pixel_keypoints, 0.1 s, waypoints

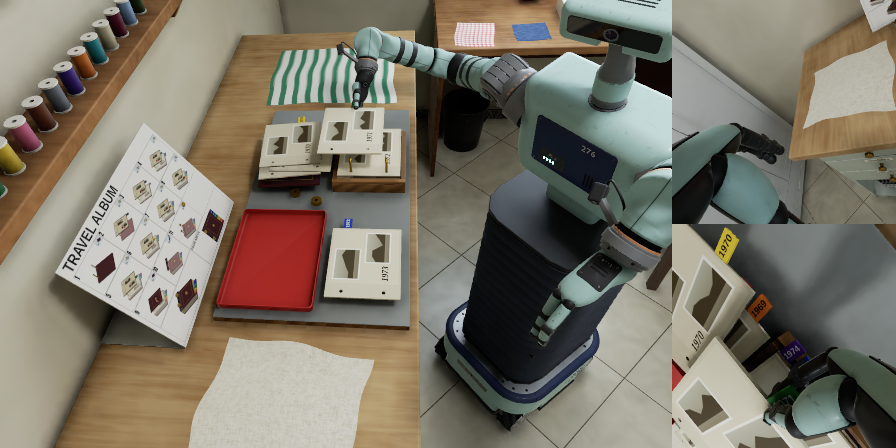R 56 -315 1300, -11 75 -65, -4 65 76, 0, tips 14 36 104, 20 46 105, 5 45 105. L 309 123 651, 8 66 75, 82 -47 32, 81, tips 13 10 103, 18 -89 104, 3 -90 105. Base. Camera 1798, -8 -66 -75

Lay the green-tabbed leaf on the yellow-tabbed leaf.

R501285515497314513496327517t507545459i492472482m497476482 L754555500749605500699664500 B500500500
